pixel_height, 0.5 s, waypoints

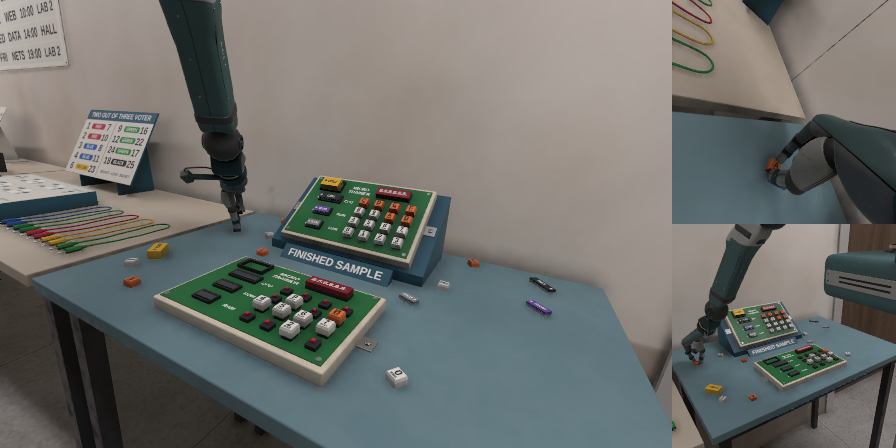R -236 252 798, 13 99 3, -19 0 98, 5, tips 15 32 124, 16 60 126, 6 44 73. Base. Camera 272, 2 29 96, 100 -5 0

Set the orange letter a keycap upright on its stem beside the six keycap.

R241208070500505500497t500502499i500498499m500500500 B500500500
